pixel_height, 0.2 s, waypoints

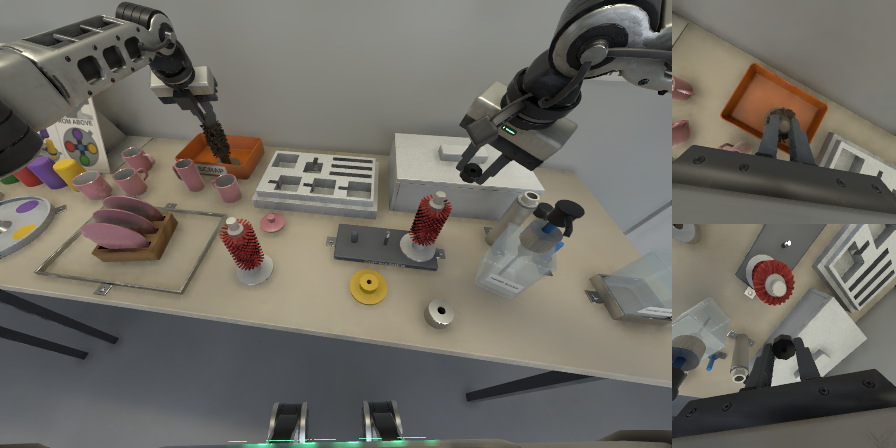R 229 248 327, 1 95 31, -71 -21 67, 29. L -316 282 583, -6 89 45, 99 0 14, 15. Base. Head -1 50. Camera 434, 0 76 64, 100 0 0

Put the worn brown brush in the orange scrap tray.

R473168187500500500486 L206115151500500500527 B500500499 E500499
